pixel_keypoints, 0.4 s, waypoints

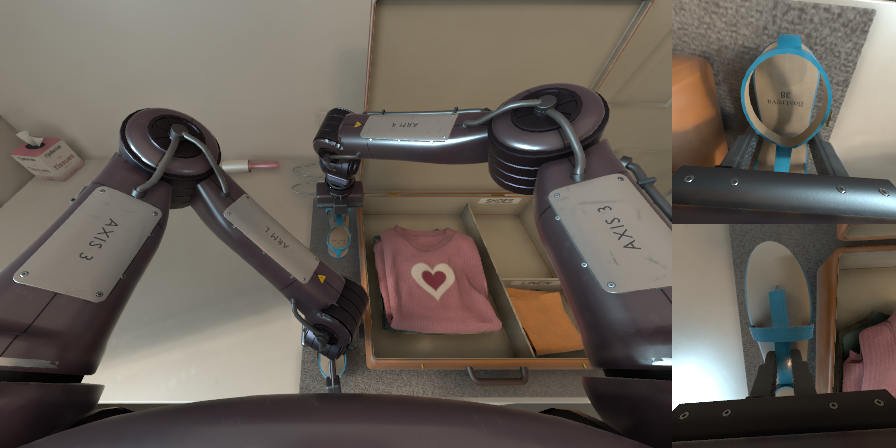R 8 -20 697, -1 53 85, 100 -3 3, 16. L -11 261 601, 0 41 91, -100 0 0, 58. Base. Head 0 52. Camera 688, 0 -62 -79

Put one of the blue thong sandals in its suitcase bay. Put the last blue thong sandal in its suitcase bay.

R511445444504489452514489452 L479635355466641383500641383 B500500500 E500500
